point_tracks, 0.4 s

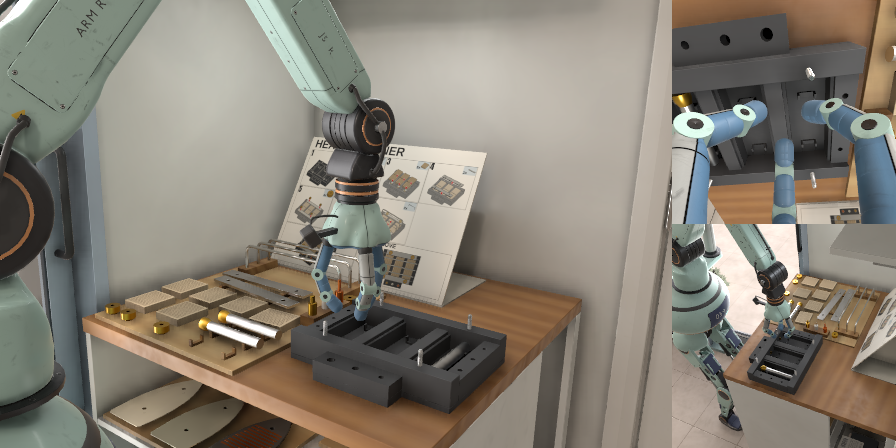R 27 113 879, -1 97 23, -29 -22 93, 34, tips 0 -25 147, 22 13 147, -22 13 147. Base. Camera 405, 2 -97 -24
0: (355.3, 220.3, 0.851)
1: (360.0, 309.4, 0.854)
2: (347.7, 296.2, 0.904)
3: (0.000, -0.025, 0.147)
4: (0.022, 0.013, 0.147)
5: (-0.022, 0.013, 0.147)
base: (0.000, 0.000, 0.000)

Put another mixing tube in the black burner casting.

0: (288.1, 211.3, 0.874)
1: (282.5, 298.0, 0.877)
2: (292.6, 285.7, 0.928)
